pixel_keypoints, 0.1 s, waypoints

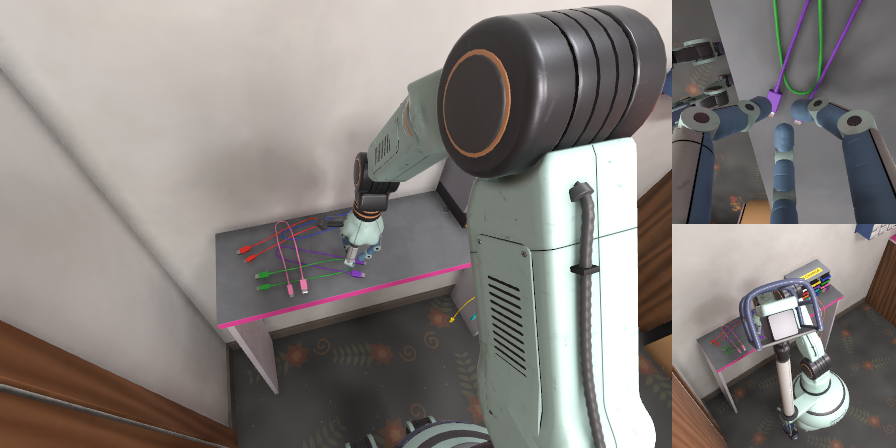R 45 79 735, -12 69 71, 39 -63 67, 18, tips 0 -21 146, 13 8 147, -13 8 146. Base. Head -15 50. Camera 1524, 0 -64 -77

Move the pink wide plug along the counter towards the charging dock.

R478511473480570482479549482t500499500i500500500m499501500 B500501500 E498500
